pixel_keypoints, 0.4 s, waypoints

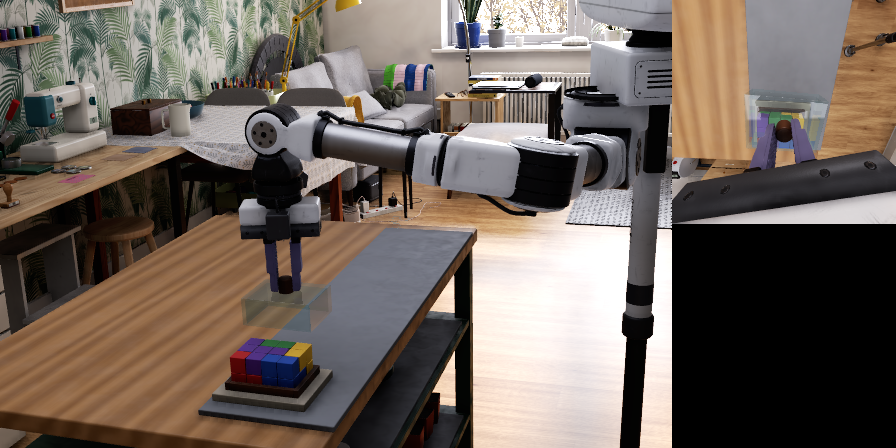R -73 84 1347, 6 96 28, 100 -4 -6, 21. Base. Camera 1466, -4 -96 -27

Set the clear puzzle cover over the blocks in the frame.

R425498467420621467443620468 B500500500
